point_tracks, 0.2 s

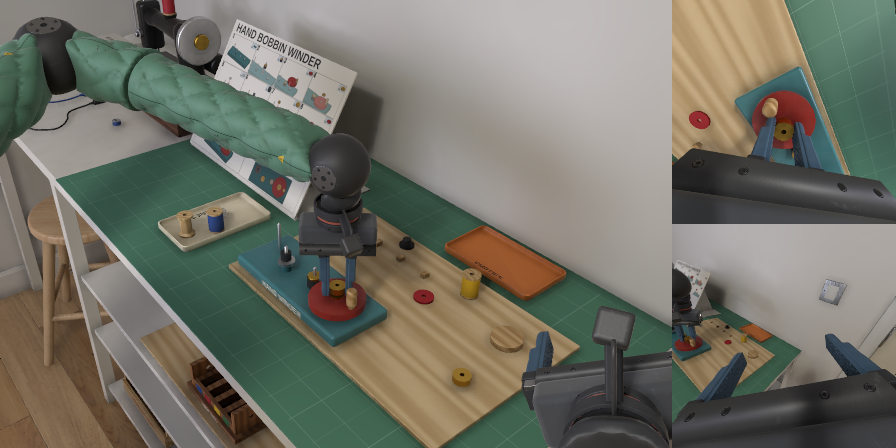R 247 101 610, 34 -36 87, 87 -22 -44, 110. L 2 95 1048, -1 84 54, -100 -2 1, 24. Camera 716, 1 -84 -54
0: (613.4, 418.4, 0.506)
1: (539.0, 346.7, 0.638)
2: (692.5, 324.9, 0.581)
10: (337.1, 219.2, 0.983)
11: (321.9, 285.0, 1.048)
12: (350.9, 285.5, 1.048)

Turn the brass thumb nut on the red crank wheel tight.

0: (613.2, 418.2, 0.506)
1: (539.0, 346.7, 0.638)
2: (692.3, 324.7, 0.581)
10: (338.0, 218.4, 0.983)
11: (317.9, 283.0, 1.051)
12: (356.4, 285.9, 1.046)
